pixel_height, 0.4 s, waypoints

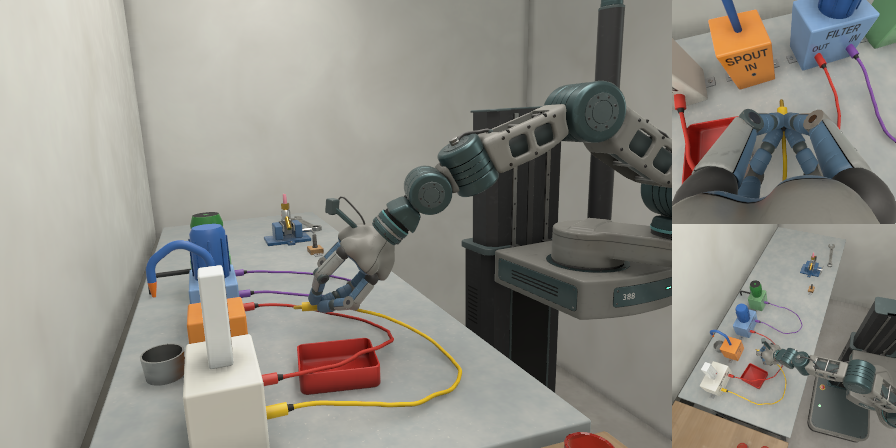R -43 305 807, -71 70 6, 55 50 67, 6, tips 0 -10 158, 10 0 159, 0 15 157, -16 0 157. Base. Camera 391, -1 21 98, 100 6 0

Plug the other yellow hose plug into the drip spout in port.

R296316063499471501494t500507497i489500494m500493497r506500498 B500500500
